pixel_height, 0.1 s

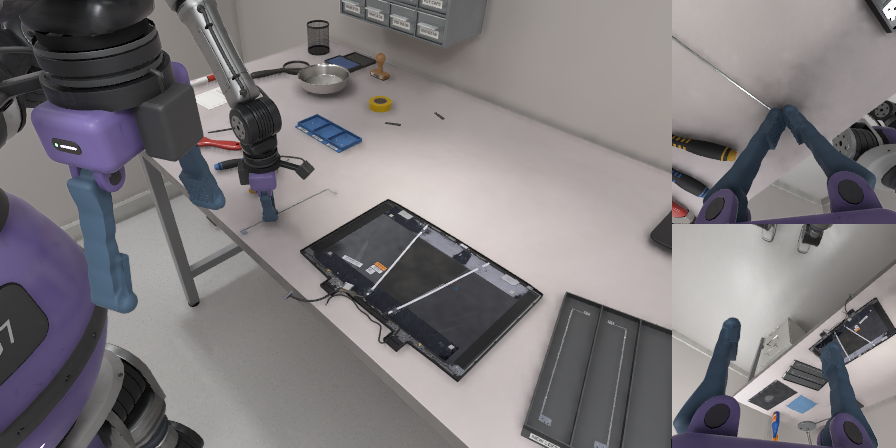R -131 235 260, 0 100 0, 34 0 94, 100. L -141 599 736, 1 100 1, 9 1 -100, 0. Camera 613, -1 65 76, 100 1 0

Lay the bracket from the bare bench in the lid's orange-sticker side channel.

R164237379 L257220009499500501500
